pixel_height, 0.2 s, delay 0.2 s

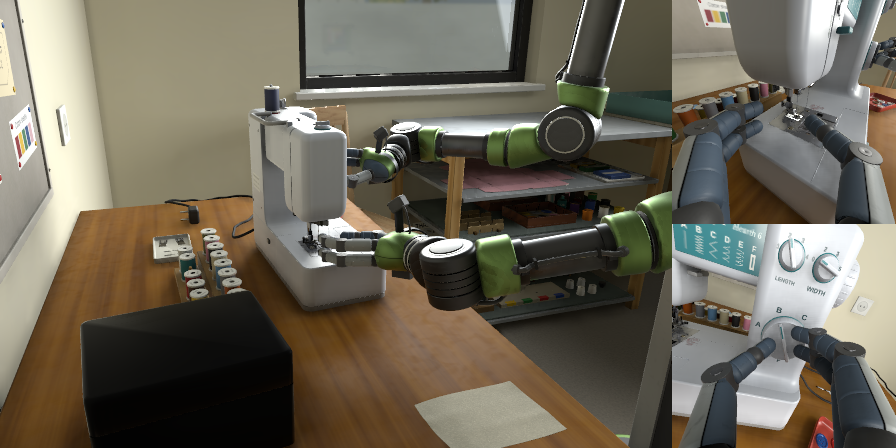R -21 273 1093, -93 0 -38, -35 -37 86, 18, tips 0 -18 146, 12 16 147, -12 17 147. L 3 326 832, -83 9 55, 56 8 83, 45, tips 0 32 145, 12 -31 146, -12 -31 146. Base. Camera 433, 0 34 94, 100 0 0

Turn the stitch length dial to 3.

R328135231505500502498t500500500m500498500 L337240107t500501500i500500500m500500500 B500500500
